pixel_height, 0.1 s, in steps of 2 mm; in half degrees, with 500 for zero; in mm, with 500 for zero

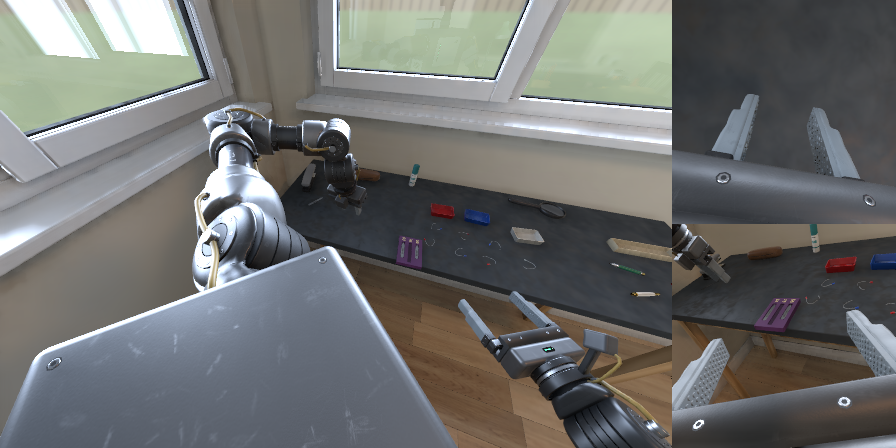R 309 425 207, -16 22 96, 99 2 16, 105. L 53 500 584, 20 93 32, 85 0 -52, 45. Camera 1329, 0 70 71, 100 0 0

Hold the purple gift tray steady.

R463288440500514499496 L338201414501509500502
